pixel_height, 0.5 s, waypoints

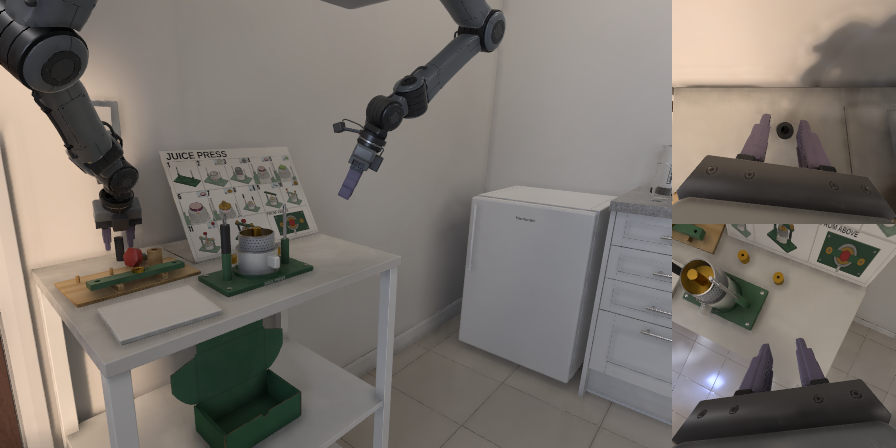R 28 158 990, -41 91 7, 17 0 99, 34. L -532 286 956, -29 86 42, 83 0 56, 38. Base. Camera 334, 0 24 97, 100 -1 0

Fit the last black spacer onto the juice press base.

R345191176 L118241048500500500465 B500500500
